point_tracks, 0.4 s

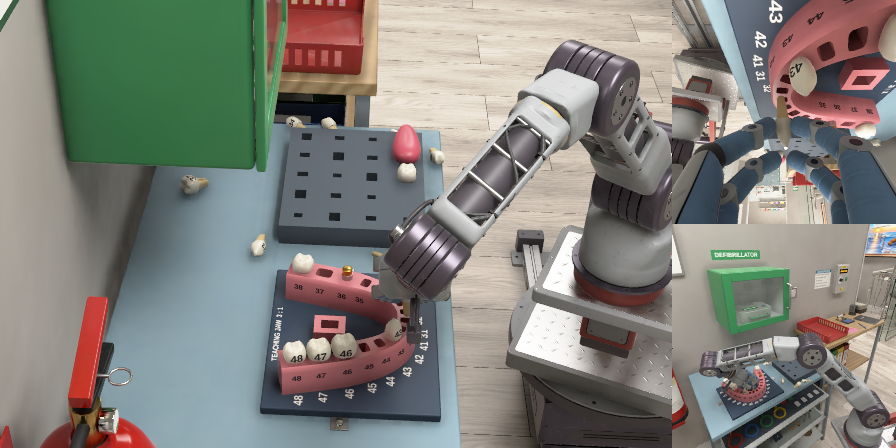R 98 81 1527, -3 17 98, -100 -3 -2, 11, tips 18 -14 147, 18 14 147, -18 10 145, -18 -10 145. Base. Camera 1100, 3 -80 -60
0: (415.1, 270.7, 1.409)
1: (418.0, 282.6, 1.528)
2: (395.0, 281.9, 1.527)
3: (0.018, -0.014, 0.147)
4: (0.018, 0.014, 0.147)
5: (-0.018, 0.010, 0.145)
6: (-0.018, -0.010, 0.145)
base: (0.000, 0.000, 0.000)

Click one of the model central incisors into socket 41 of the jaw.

0: (418.9, 281.8, 1.408)
1: (415.0, 287.3, 1.527)
2: (400.5, 285.8, 1.526)
3: (0.018, -0.012, 0.146)
4: (0.018, 0.010, 0.145)
